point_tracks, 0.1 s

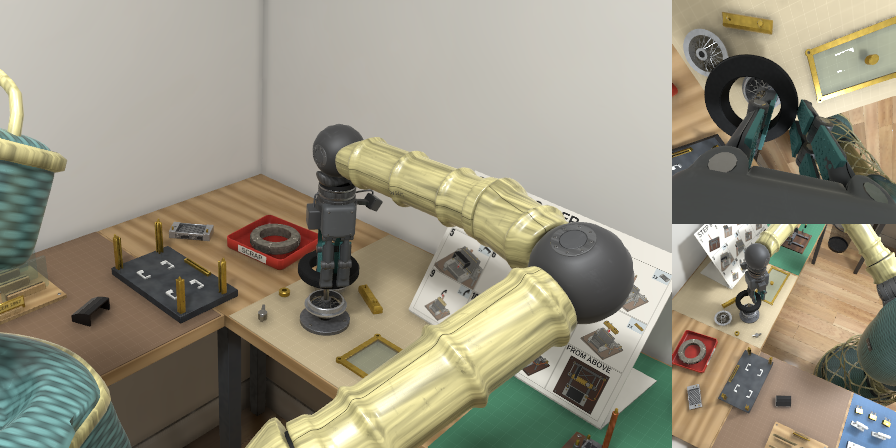R -6 84 1305, -5 88 47, 17 48 -86, 29. Camera 820, 6 -88 -47
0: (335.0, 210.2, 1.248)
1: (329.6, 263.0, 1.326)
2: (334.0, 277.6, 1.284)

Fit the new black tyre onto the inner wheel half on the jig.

0: (334.3, 224.3, 1.260)
1: (330.0, 280.0, 1.326)
2: (331.9, 286.4, 1.307)
